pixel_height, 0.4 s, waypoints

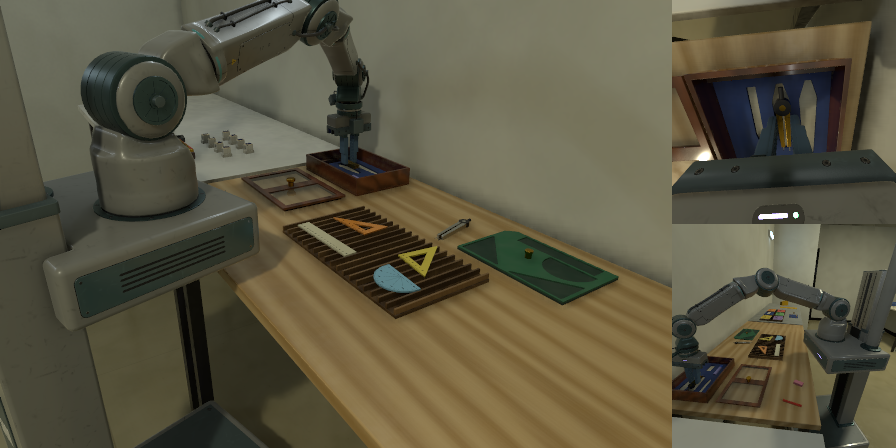R 36 402 1332, 1 100 -1, 85 0 53, 16. Base. Camera 437, 0 41 91, 100 0 0

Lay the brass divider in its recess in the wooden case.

R347162023500500500496 B500500500
